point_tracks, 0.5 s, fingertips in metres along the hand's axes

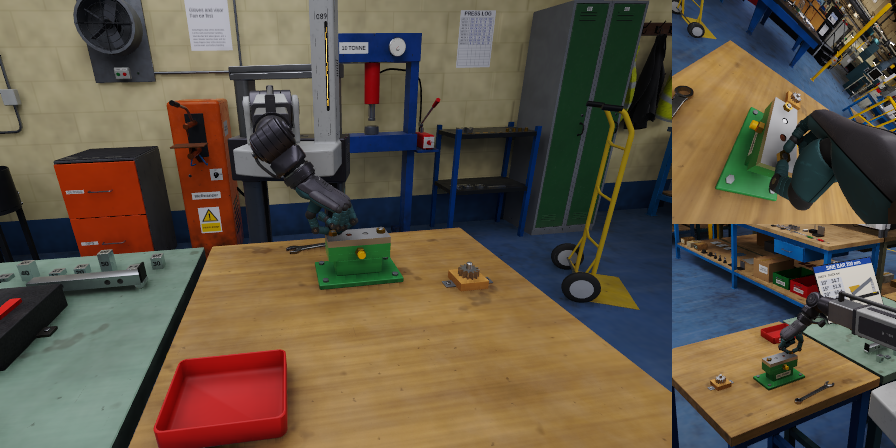R -7 27 769, 1 94 35, 99 3 -13, 0, tips 17 33 104, 18 61 104, 7 33 70, -8 28 65, -17 31 56. Base. Camera 394, -2 -93 -36
0: (331.0, 180.2, 0.726)
1: (327.2, 235.5, 0.770)
2: (336.6, 235.9, 0.767)
3 thumb: (0.017, 0.033, 0.104)
4 index: (0.018, 0.061, 0.104)
5 middle: (0.007, 0.033, 0.070)
6 ring: (-0.008, 0.028, 0.065)
7 little: (-0.017, 0.031, 0.056)
base: (0.000, 0.000, 0.000)

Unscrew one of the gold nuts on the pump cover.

0: (332.7, 180.7, 0.728)
1: (331.1, 237.3, 0.764)
2: (336.6, 234.2, 0.779)
3 thumb: (0.018, 0.040, 0.101)
4 index: (0.020, 0.054, 0.101)
5 middle: (0.007, 0.033, 0.069)
6 ring: (-0.008, 0.028, 0.063)
7 little: (-0.016, 0.031, 0.057)
